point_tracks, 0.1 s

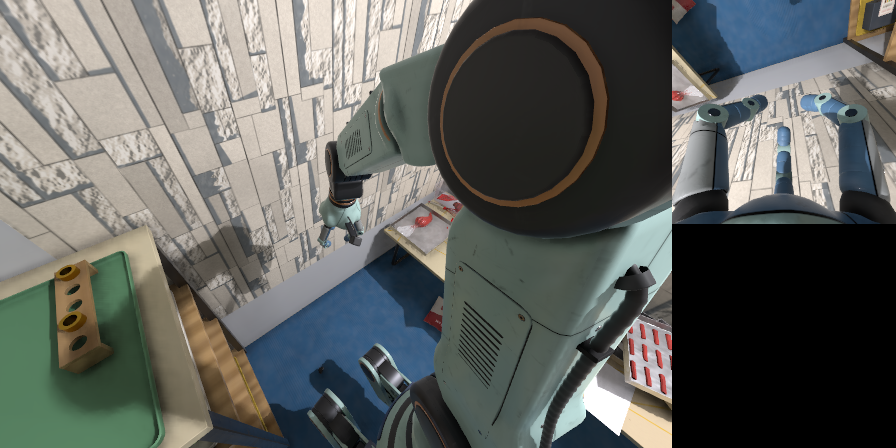R 0 29 647, -9 56 82, -98 -20 2, 44, tips 0 -30 147, 26 15 147, -26 15 147. Base. Camera 1256, 0 -69 -73
0: (339.8, 205.6, 0.548)
1: (346.8, 236.3, 0.646)
2: (323.0, 231.5, 0.647)
3: (0.000, -0.030, 0.147)
4: (0.026, 0.015, 0.147)
5: (-0.026, 0.015, 0.147)
base: (0.000, 0.000, 0.000)

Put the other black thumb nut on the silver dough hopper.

0: (340.0, 205.7, 0.547)
1: (347.0, 236.5, 0.645)
2: (322.9, 231.6, 0.647)
base: (0.018, -0.002, 0.010)
